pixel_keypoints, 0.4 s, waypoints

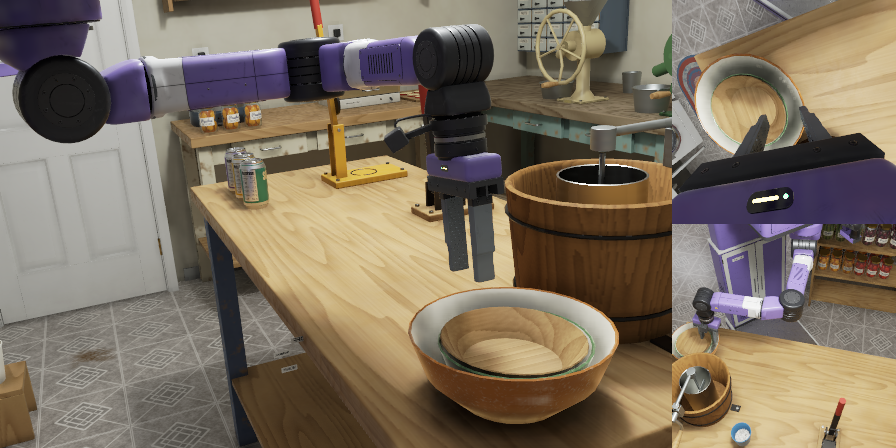R 172 53 856, 12 97 19, -31 -15 94, 53. Camera 463, -8 -95 -30

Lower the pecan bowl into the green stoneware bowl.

R620359493656512459604490522
